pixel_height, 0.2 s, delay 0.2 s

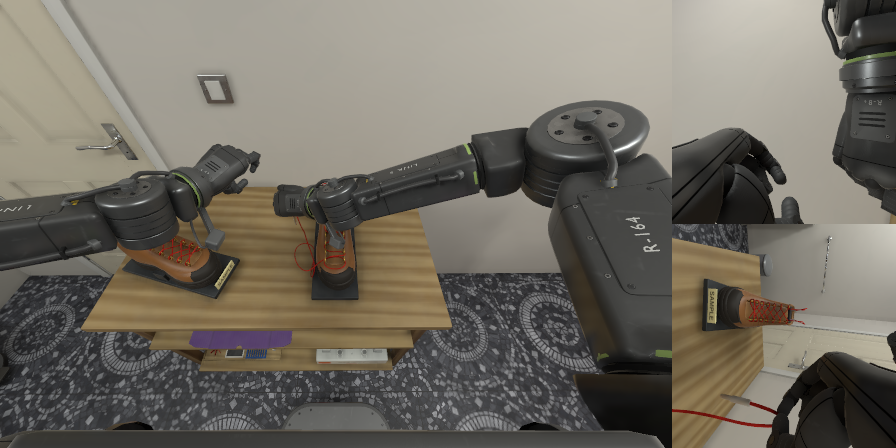R -101 414 403, -9 65 75, -100 -3 -9, 0, tips 14 32 91, 16 44 92, 6 37 54, -9 35 48, -18 35 44. L -165 306 375, 5 74 67, -56 58 -60, 7, tips 15 -26 91, 15 -53 92, 5 -37 62, -8 -34 56, -18 -33 50. Base. Head 0 50. Camera 718, 0 77 64, 100 0 0

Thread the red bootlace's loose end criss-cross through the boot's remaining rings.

R292205300463509495500t501506497i501494496m500500500r500500500l500500500 L240189385517525524500t500500500i499500500m500500500r500500500l500500500 B500500500 E500500
